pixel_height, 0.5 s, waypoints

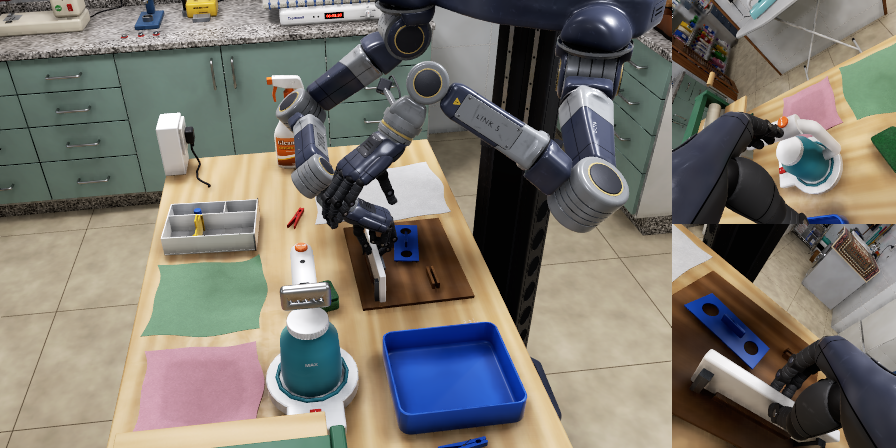R 52 855 1146, 5 100 0, 99 -5 12, 9, tips 15 34 124, 23 57 125, 6 58 125, -10 40 59, -21 39 54. L 18 614 942, 1 100 0, 93 -1 38, 96, tips 15 12 123, 21 -106 124, 4 -106 125, -13 -107 122, -28 -104 102. Base. Camera 936, -2 57 82, 100 4 0

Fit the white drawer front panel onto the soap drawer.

R372231121500500500491t502519493i498490496m500491496r500501497l500501498 L360205322500500500500 B500500500
